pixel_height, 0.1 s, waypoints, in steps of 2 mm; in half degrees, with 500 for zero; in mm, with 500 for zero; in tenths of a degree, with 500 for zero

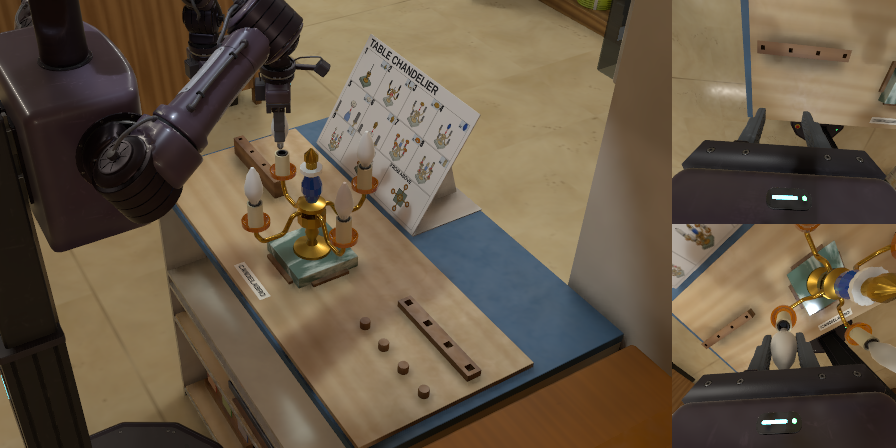R -102 963 1503, 0 100 0, 5 0 -100, 33. L -267 1012 1687, 0 100 0, 51 0 -86, 52. Base. Camera 2022, 1 62 78, 100 -1 0

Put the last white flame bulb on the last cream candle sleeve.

R280131528500501500467 L210103505500500500500 B500500500
